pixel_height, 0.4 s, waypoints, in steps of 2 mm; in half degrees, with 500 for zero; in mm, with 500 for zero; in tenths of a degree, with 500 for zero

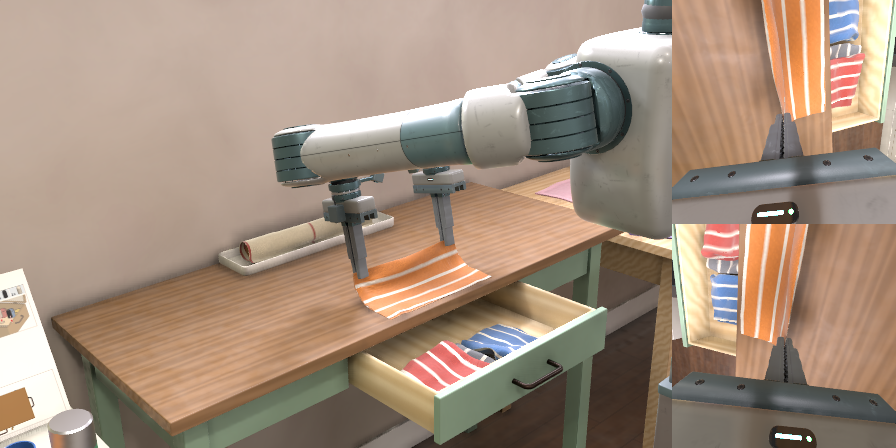R 235 698 1763, 13 98 -18, -62 22 75, 2. L 25 697 1592, 14 98 -17, 61 -22 -76, 2. Base. Camera 1622, -1 34 94, 100 4 0

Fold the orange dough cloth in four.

R433246447492500492498 L347278447491500493498 B500500500
